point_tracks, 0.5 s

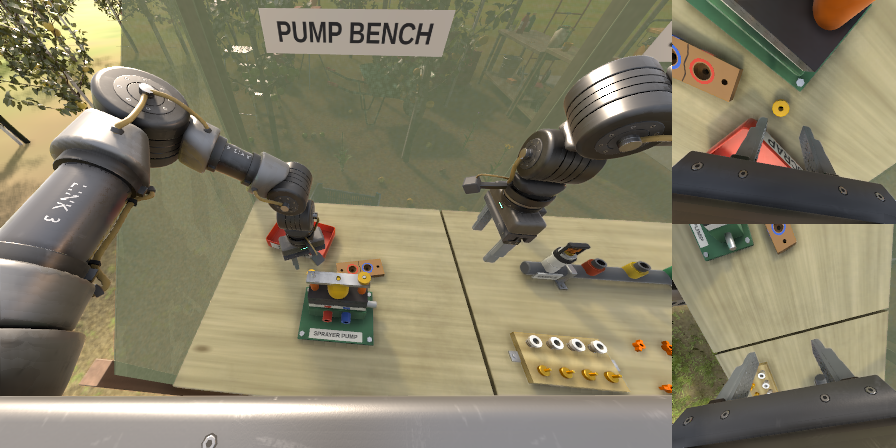R 322 36 485, 0 64 77, 12 -76 64, 74. L -88 112 662, 0 64 76, -94 26 -22, 46. Base. Head 0 50. Camera 651, 0 -64 -77
0: (518.7, 199.7, 0.393)
1: (490.9, 258.4, 0.455)
2: (477.7, 223.0, 0.515)
10: (300.3, 236.8, 0.570)
11: (294.2, 264.4, 0.655)
12: (315.8, 257.8, 0.669)
base: (0.000, 0.000, 0.000)
head: (-0.001, 0.872)

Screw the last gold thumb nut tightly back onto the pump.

0: (518.5, 199.7, 0.393)
1: (490.6, 258.3, 0.455)
2: (477.5, 222.9, 0.515)
10: (305.5, 245.2, 0.584)
11: (298.5, 268.0, 0.676)
12: (320.4, 267.8, 0.676)
